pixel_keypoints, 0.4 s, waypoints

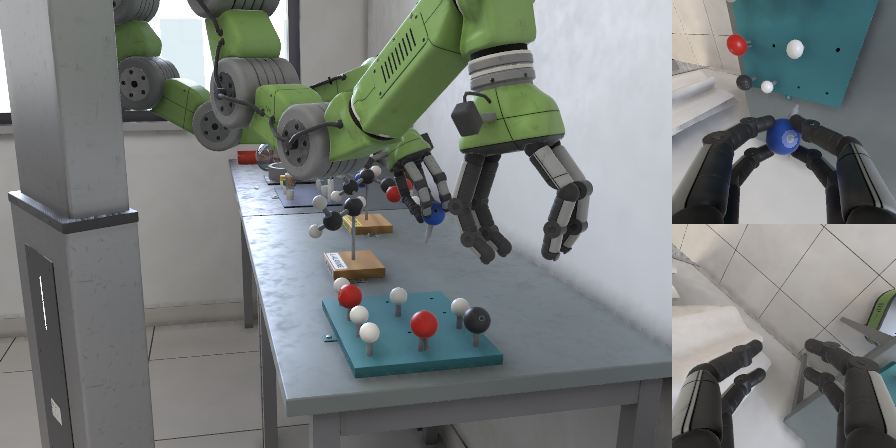R 180 19 627, 15 99 6, -77 8 64, 46, tips 18 -31 147, 18 31 146, -18 30 146, -18 -30 146. L 168 -24 1149, 37 91 -15, -16 22 96, 14, tips 20 13 145, 18 -17 145, -18 -17 146, -18 15 145. Base. Camera 444, 0 -97 -26

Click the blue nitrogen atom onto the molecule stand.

R669341502720524501655530501t500500500i500501500m500501500r500499500 L550348589563433563570426580t498469481i500543471m500546468r500456469 B500500500
